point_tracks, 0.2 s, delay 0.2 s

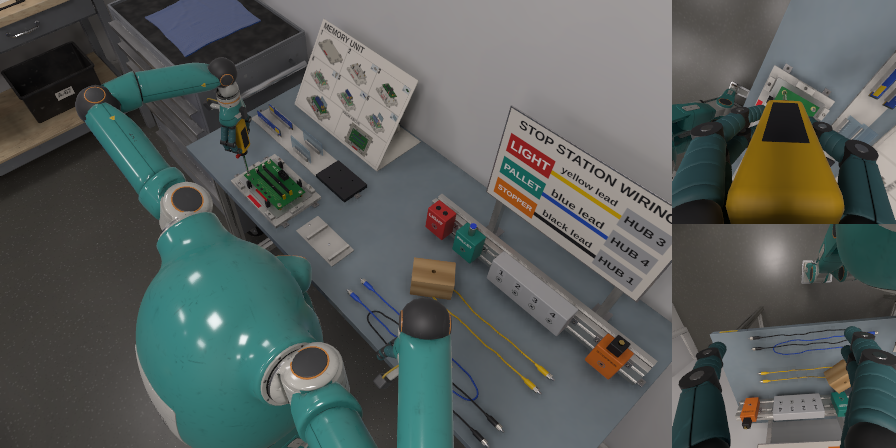R 136 278 926, 5 59 80, -61 -62 49, 126, tips 0 -75 146, 12 74 147, -12 74 147. L -270 -231 1480, 4 61 79, 40 -74 54, 35, tips 0 27 145, 12 -26 146, -12 -25 146. Base. Camera 1206, -4 -60 -80
0: (417.5, 354.0, 0.830)
1: (441.4, 414.0, 0.890)
2: (385.0, 350.0, 0.962)
3: (0.000, -0.075, 0.146)
4: (0.012, 0.074, 0.147)
5: (-0.012, 0.074, 0.147)
10: (230.7, 107.9, 1.385)
11: (244.1, 134.7, 1.495)
12: (234.2, 147.6, 1.465)
13: (0.000, 0.027, 0.145)
14: (0.012, -0.026, 0.146)
15: (-0.012, -0.025, 0.146)
base: (0.000, 0.000, 0.000)

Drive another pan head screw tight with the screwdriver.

0: (417.5, 353.9, 0.830)
1: (441.4, 413.8, 0.890)
2: (385.1, 349.9, 0.962)
10: (232.5, 97.6, 1.367)
11: (244.6, 127.3, 1.473)
12: (237.2, 136.6, 1.451)
13: (0.000, -0.003, 0.133)
14: (0.012, -0.001, 0.137)
15: (-0.012, 0.000, 0.137)
